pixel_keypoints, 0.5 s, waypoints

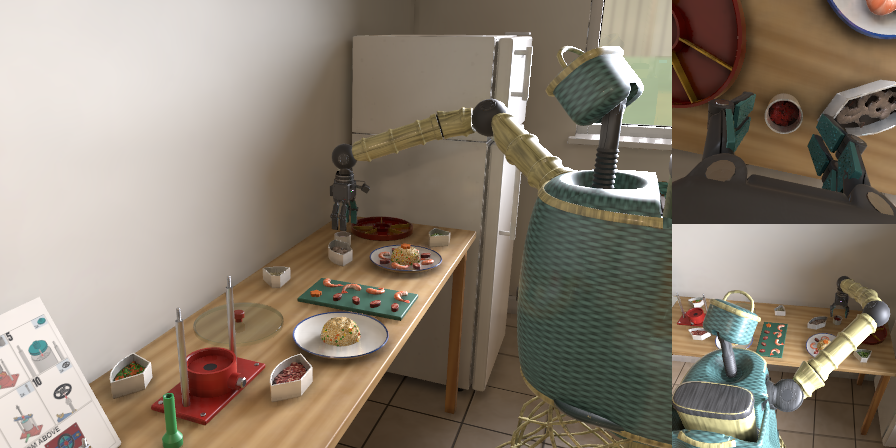R 30 -4 2111, 0 95 31, -42 28 -86, 80. Base. Camera 717, 0 -95 -30

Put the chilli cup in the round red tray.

R507465506 B500500500
